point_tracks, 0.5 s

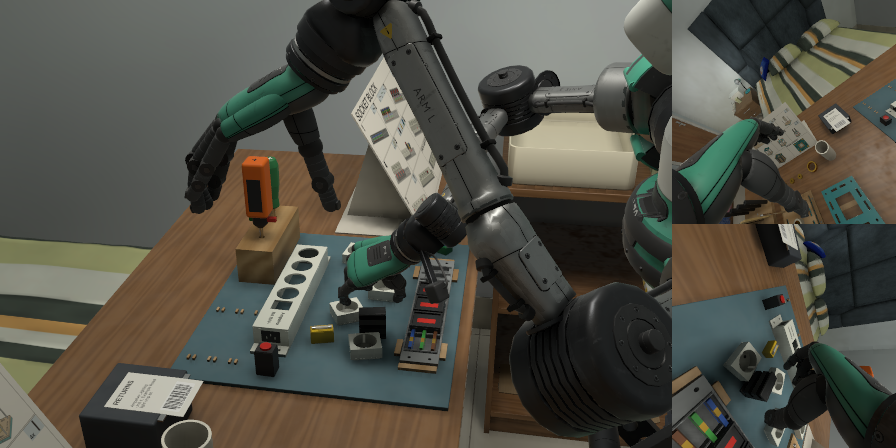R 57 120 1284, 4 54 84, -100 7 1, 45, tips 15 5 125, 15 86 125, 6 44 75, -10 40 66, -22 39 60. L -63 -27 747, 3 89 46, 98 7 -19, 96, tips 15 12 123, 21 -106 124, 4 -106 125, -13 -107 122, -28 -104 102. Base. Camera 775, -3 -89 -45
0: (369.5, 260.1, 1.183)
1: (390.4, 296.1, 1.283)
2: (349.9, 298.9, 1.284)
3: (0.015, 0.005, 0.125)
4: (0.015, 0.086, 0.125)
5: (0.006, 0.044, 0.075)
6: (-0.010, 0.040, 0.066)
7: (-0.022, 0.039, 0.060)
10: (258.4, 69.5, 0.692)
11: (328.1, 198.3, 0.736)
12: (209.1, 190.6, 0.758)
13: (0.015, 0.012, 0.123)
14: (0.021, -0.106, 0.124)
15: (0.004, -0.106, 0.125)
16: (-0.013, -0.107, 0.122)
17: (-0.028, -0.104, 0.102)
base: (0.000, 0.000, 0.000)

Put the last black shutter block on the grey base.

0: (367.7, 226.8, 1.243)
1: (387.6, 294.5, 1.288)
2: (353.0, 296.3, 1.288)
3: (0.015, 0.011, 0.125)
4: (0.015, 0.080, 0.125)
7: (-0.021, 0.039, 0.060)
10: (258.8, 69.1, 0.692)
11: (328.5, 197.9, 0.736)
12: (209.4, 190.3, 0.758)
